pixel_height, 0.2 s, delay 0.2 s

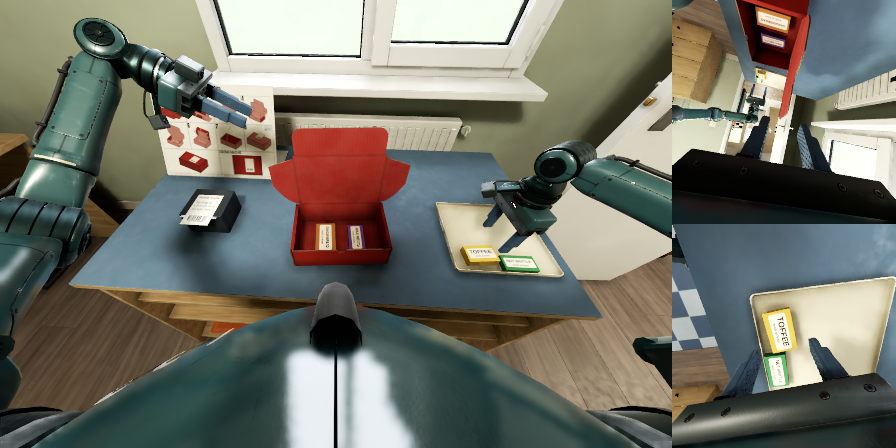R 391 434 329, 0 100 0, -5 0 100, 67. L -186 201 452, 87 50 3, -3 1 100, 40. Base. Head 0 50. Camera 532, 0 77 64, 100 0 0

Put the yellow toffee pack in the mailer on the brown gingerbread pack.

R490240075500501500500 L241114332 B500500500 E499500
